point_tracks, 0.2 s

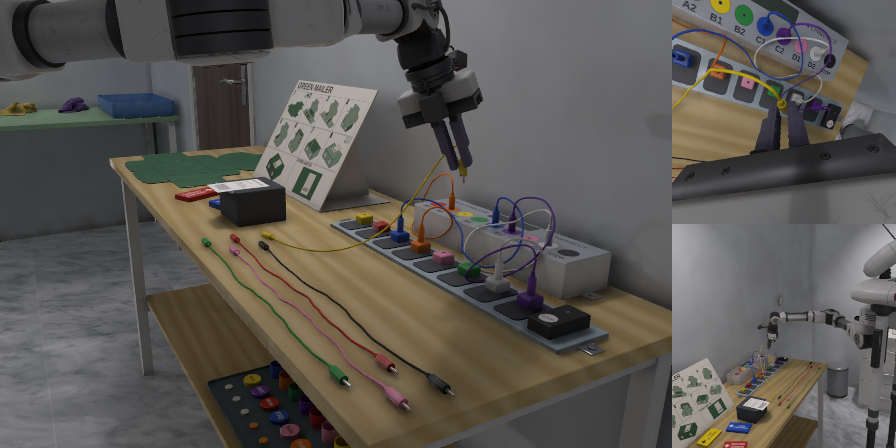R 188 -98 894, 37 88 30, 84 -18 -52, 11. Base. Camera 368, 0 -96 -30
0: (433.3, 83.8, 0.858)
1: (449.2, 161.0, 0.902)
2: (468.2, 156.4, 0.887)
base: (0.000, 0.000, 0.000)

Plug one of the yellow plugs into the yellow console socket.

0: (432.9, 84.1, 0.885)
1: (454.2, 154.8, 0.936)
2: (465.8, 152.4, 0.923)
